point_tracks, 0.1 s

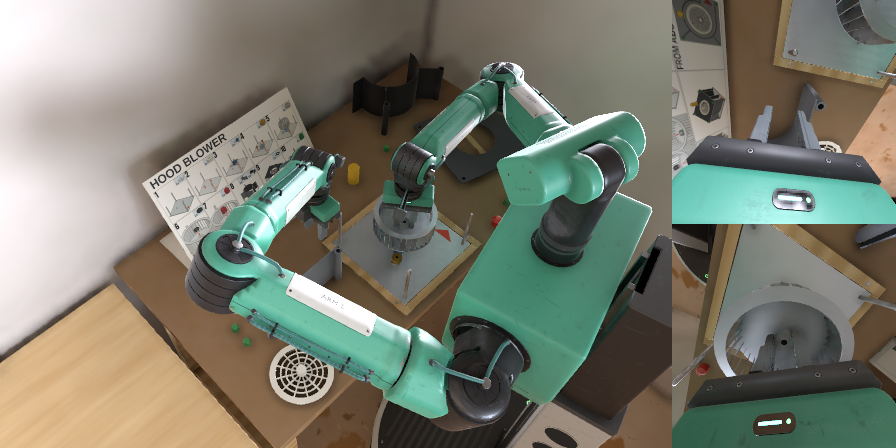R 162 -5 1451, 0 58 81, -99 -11 8, 25. L -46 9 1374, 0 58 81, 71 57 -41, 34. Base. Camera 1277, 0 -58 -81
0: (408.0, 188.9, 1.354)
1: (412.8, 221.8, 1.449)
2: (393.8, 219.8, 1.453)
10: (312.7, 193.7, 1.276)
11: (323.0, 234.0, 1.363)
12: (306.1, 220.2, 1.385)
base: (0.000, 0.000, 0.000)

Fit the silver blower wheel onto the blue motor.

0: (407.6, 190.5, 1.359)
1: (407.1, 222.6, 1.455)
2: (398.7, 221.7, 1.457)
10: (312.7, 193.8, 1.276)
11: (323.0, 234.0, 1.363)
12: (306.1, 220.2, 1.385)
